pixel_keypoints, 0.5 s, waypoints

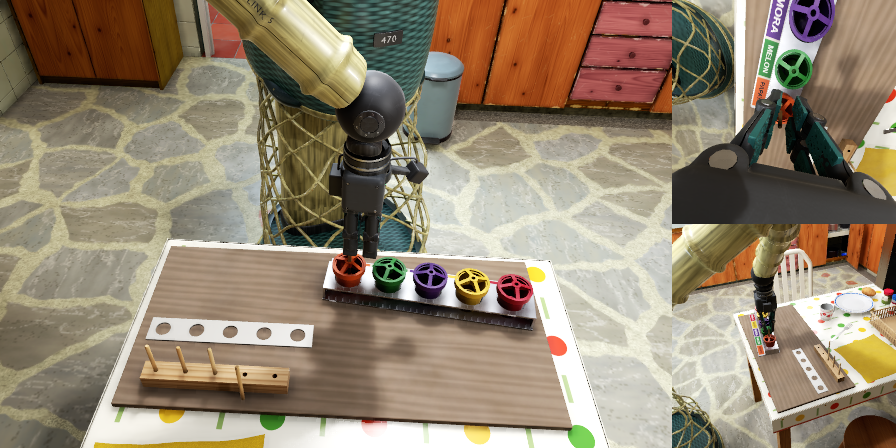R 39 25 817, -1 73 68, -16 67 -73, 17. Camera 1401, 2 -73 -68

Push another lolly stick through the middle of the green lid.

R505422412506509425502540417
